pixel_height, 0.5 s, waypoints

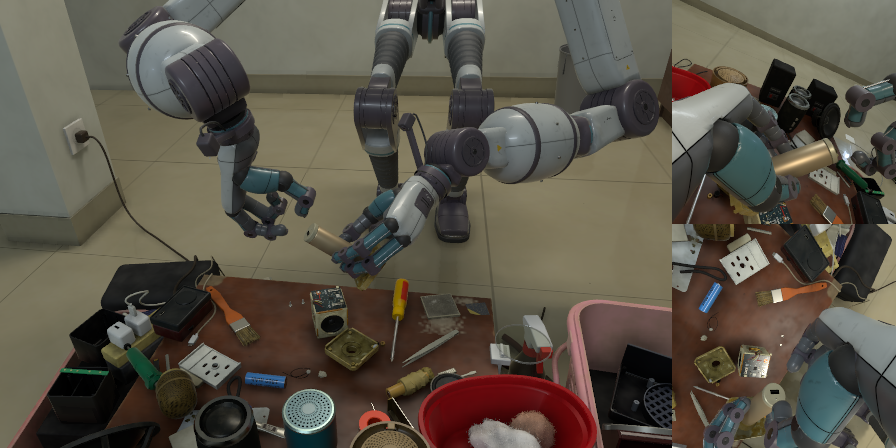R -78 426 694, 77 64 2, -62 72 31, 25, tips 24 27 133, 25 90 135, 8 54 93. L -6 480 694, -83 55 -3, -3 0 100, 25, tips 22 -35 153, 29 -81 154, 6 -80 155. Camera 648, -2 53 85, 100 4 0

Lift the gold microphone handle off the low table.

R302225215501500500501t500500500i500500500m500500500 L344248168500500500485t502465487i500523492m501515494
